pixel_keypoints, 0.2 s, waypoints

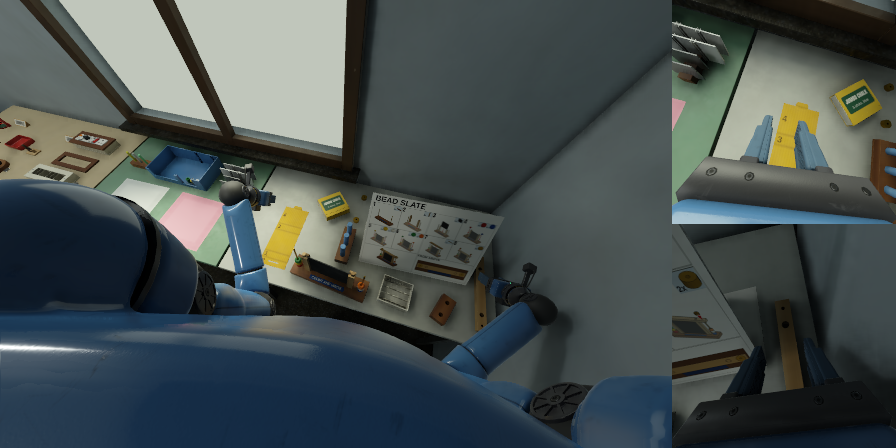R 545 195 787, 16 -9 98, 96 23 -13, 54. L -258 -98 844, 12 -7 99, 98 18 -10, 33. Base. Camera 868, 0 -50 -87

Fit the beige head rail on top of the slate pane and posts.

R669604528639580524660588524 L416457500 B500500500
